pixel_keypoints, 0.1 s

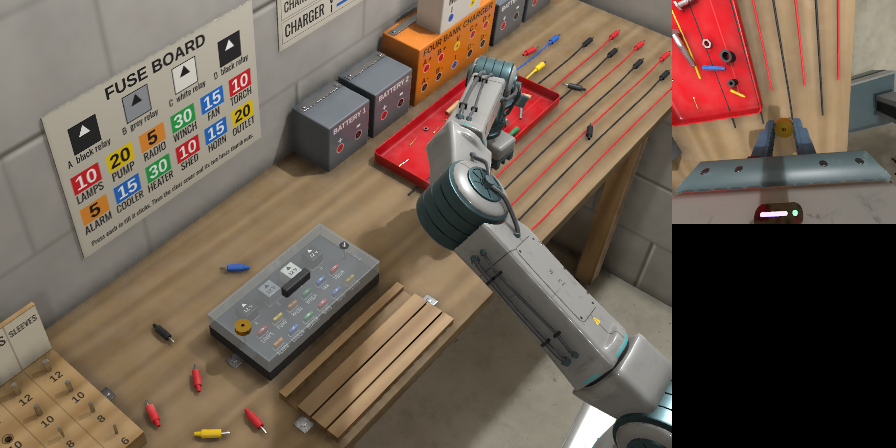R 252 -81 1540, -1 69 72, 70 52 -48, 26. Base. Camera 1150, 1 -69 -72

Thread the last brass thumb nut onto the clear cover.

R620371488606443483616449494 B500500500
